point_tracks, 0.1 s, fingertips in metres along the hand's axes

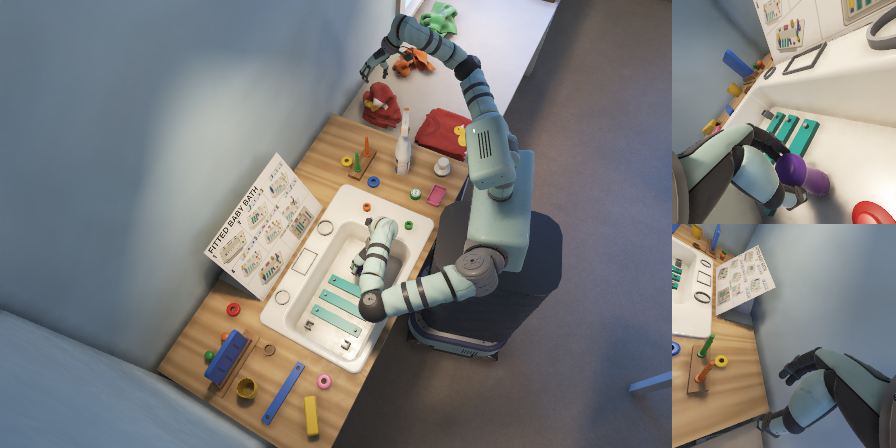R 140 -516 1626, 8 47 88, -98 20 -2, 50, tips 12 8 105, 18 71 106, 3 71 105. L 91 150 1640, 8 47 88, 75 -61 26, 41, tips 11 -12 104, 18 -66 106, 3 -65 105. Base. Camera 1597, -8 -47 -88
0: (374.5, 49.6, 1.520)
1: (384.2, 74.8, 1.627)
2: (364.9, 78.7, 1.625)
3 thumb: (0.012, 0.008, 0.105)
4 index: (0.018, 0.071, 0.106)
5 middle: (0.003, 0.071, 0.105)
10: (359.4, 250.9, 1.535)
11: (366.7, 259.6, 1.648)
12: (354.2, 270.4, 1.632)
13 thumb: (0.011, -0.012, 0.104)
14 index: (0.018, -0.066, 0.106)
15 middle: (0.003, -0.065, 0.105)
base: (0.000, 0.000, 0.000)

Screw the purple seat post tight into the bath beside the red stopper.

0: (374.5, 49.7, 1.519)
1: (384.2, 74.9, 1.626)
2: (364.9, 78.8, 1.624)
10: (359.5, 251.4, 1.534)
11: (367.2, 259.5, 1.648)
12: (353.8, 271.1, 1.632)
13 thumb: (0.012, -0.010, 0.104)
14 index: (0.018, -0.068, 0.106)
15 middle: (0.003, -0.067, 0.105)
